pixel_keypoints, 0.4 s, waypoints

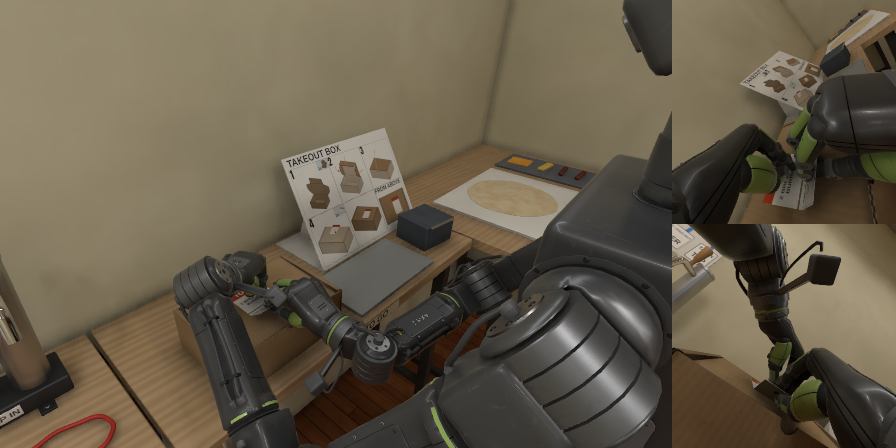R -118 151 756, -67 16 73, -37 -92 -14, 0, tips 14 41 124, 23 52 125, 4 52 125, -10 43 56, -22 42 51. L -156 136 791, -1 64 77, -21 75 -63, 0, tips 15 -49 122, 24 -50 125, 7 -53 125, -10 -43 56, -22 -42 51. Base. Camera 1412, 2 -87 -49

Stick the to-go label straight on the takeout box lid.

R478614493440624494435606493t500493500i500506500m500507500r500500501l500500500 L412555510420613508423600508t502486493i497509496m499510494r500500500l500500500 B500500500
